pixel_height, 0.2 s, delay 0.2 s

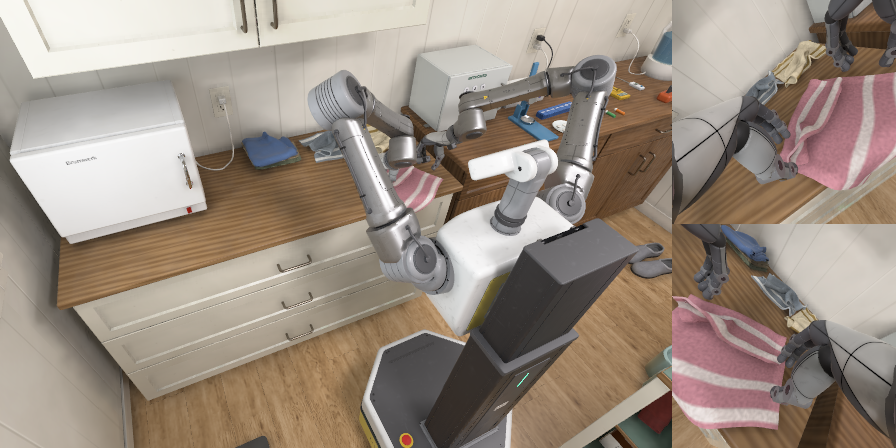R 352 847 1164, -2 100 3, -70 -3 71, 40, tips 14 23 134, 25 78 136, 7 79 136, -11 79 131. L 190 848 1051, -1 100 3, 29 3 -96, 40, tips 14 -22 135, 25 -79 135, 6 -79 135, -11 -79 132. Base. Camera 1375, 2 71 71, 100 -3 0

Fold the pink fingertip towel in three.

R421159531499495499501t500500500i500500500r500500500 L381179528499485500486t502491500i500508500m500508500r500509500 B500500500
